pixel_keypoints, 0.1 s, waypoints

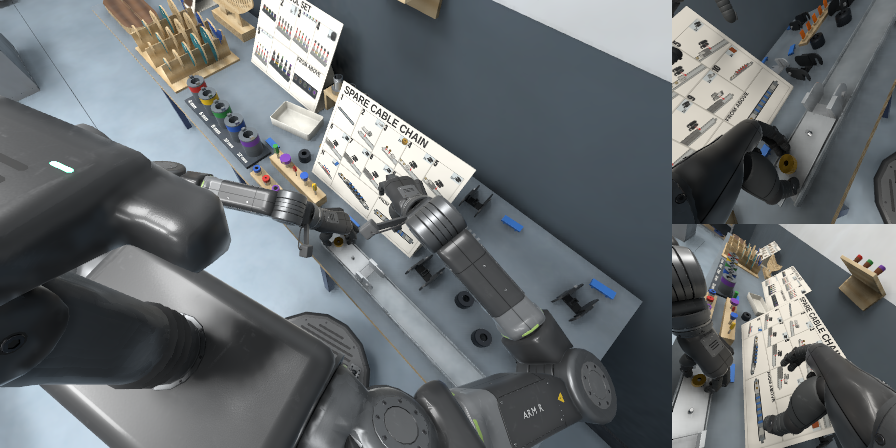R 124 -35 701, 1 31 95, -19 -93 30, 76, tips 15 1 124, 24 92 126, 7 92 125, -10 41 66, -22 39 60. L 8 48 865, 4 47 88, -98 19 -6, 40, tips 15 -19 124, 24 -74 125, 7 -74 126, -10 -40 66, -21 -39 59. Base. Camera 817, -3 -46 -88

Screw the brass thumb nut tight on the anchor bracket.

R563442501558507499548446502t500500500i500500500m500500500l500500500 L501494501493536491510512511t500500500i500499500m500500499r500500499l500500500 B500500500
